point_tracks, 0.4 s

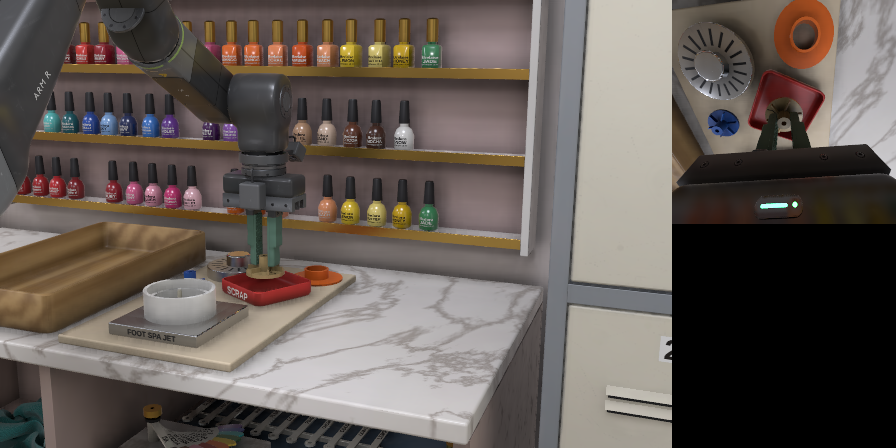R -103 47 1169, 0 98 21, 92 9 -38, 17. Base. Camera 367, 0 -98 -22
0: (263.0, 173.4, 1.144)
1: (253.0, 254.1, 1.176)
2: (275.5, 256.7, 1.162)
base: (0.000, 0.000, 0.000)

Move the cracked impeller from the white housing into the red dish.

0: (263.0, 181.3, 1.145)
1: (258.2, 262.3, 1.175)
2: (270.4, 263.7, 1.167)
